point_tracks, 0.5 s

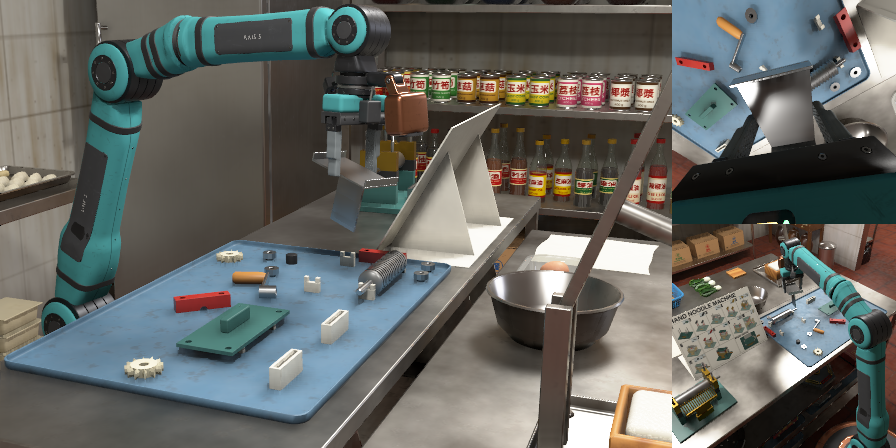R 28 -95 1499, -4 98 18, 73 -10 68, 75. Base. Camera 495, 0 -97 -25
0: (355.0, 94.2, 1.477)
1: (331.1, 167.9, 1.467)
2: (371.8, 164.9, 1.531)
base: (0.000, 0.000, 0.000)

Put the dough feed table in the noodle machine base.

0: (373.6, 83.0, 1.624)
1: (365.6, 152.2, 1.615)
2: (378.5, 144.7, 1.694)
